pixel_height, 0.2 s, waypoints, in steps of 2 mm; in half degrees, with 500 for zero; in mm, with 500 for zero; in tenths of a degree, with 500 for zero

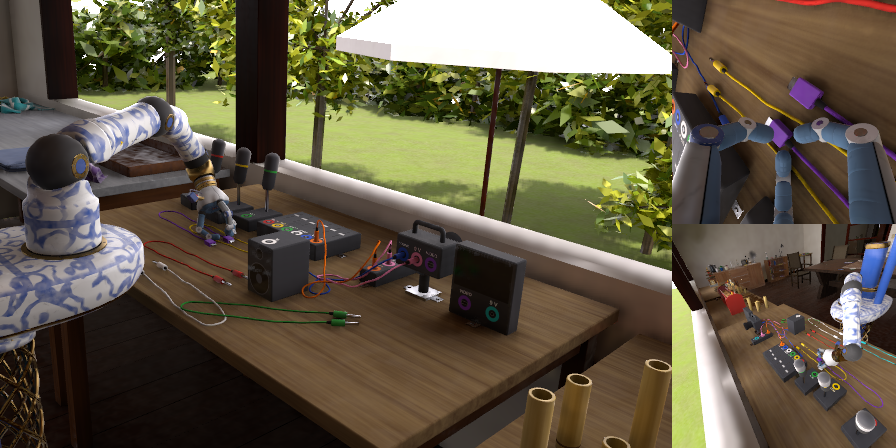R -278 606 1721, 41 77 -49, -49 64 59, 26, tips 0 -21 132, 18 10 132, -19 10 132. Base. Camera 1376, 1 31 95, 100 -5 0

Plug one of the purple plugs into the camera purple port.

R225238383499500499482t500510500i492496501m509496501 B500500500
